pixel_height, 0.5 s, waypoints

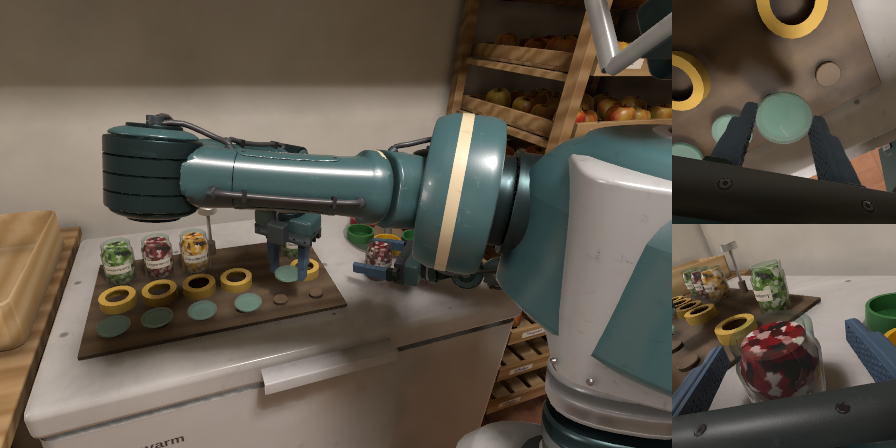R 94 459 761, -91 10 41, 41 0 91, 108. L -69 427 645, 0 100 1, 91 0 -41, 49. Base. Camera 506, 2 45 89, 100 -5 0

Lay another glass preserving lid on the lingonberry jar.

R368254048500500500500 L327244111500460499491 B499500500
